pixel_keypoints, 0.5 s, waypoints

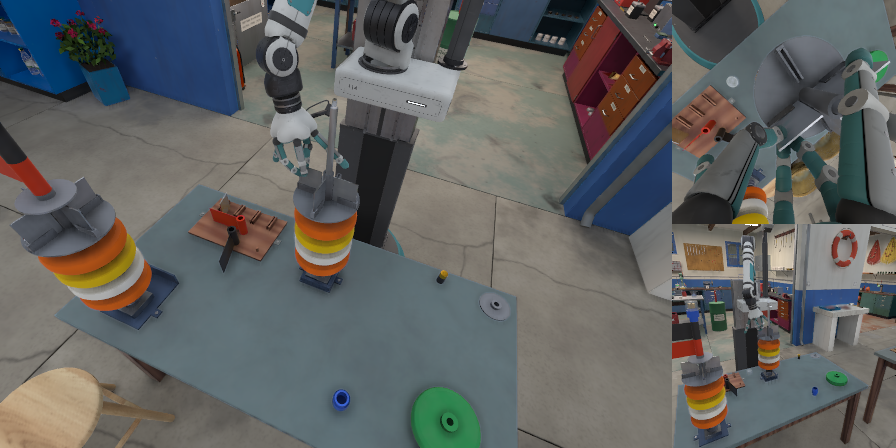R -81 -136 772, 14 77 62, -40 62 -67, 2, tips 0 -7 146, 100 -32 140, 6 7 147, -6 7 147, -100 -32 140. Base. Camera 913, 8 -67 -74

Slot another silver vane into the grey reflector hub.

R455344497469412500463420493t500495500i500500500m503504500r497504500l499500500 B500500500
